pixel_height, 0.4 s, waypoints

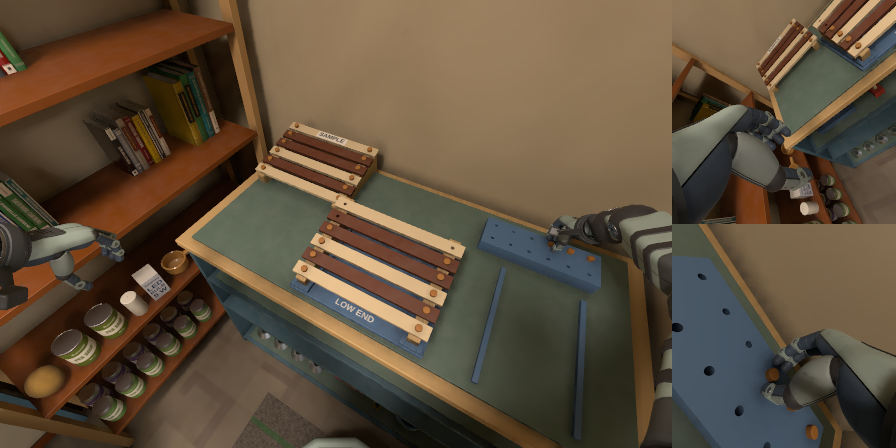R 560 616 473, 0 100 0, 34 0 94, 24, tips 13 21 104, 20 57 106, 5 58 105, -8 34 55. L -379 414 264, 1 100 1, -34 1 -94, 45, tips 13 -11 104, 18 -68 105, 3 -68 106, -11 -68 102. Base. Head 0 49. Camera 672, 0 75 66, 100 0 0

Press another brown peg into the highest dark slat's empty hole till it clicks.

R552242054499501499488t500506500i500494500m500495500r500500499 L101268258500500500501t500500500i500500500m500500500r500500500 B500500500 E500499
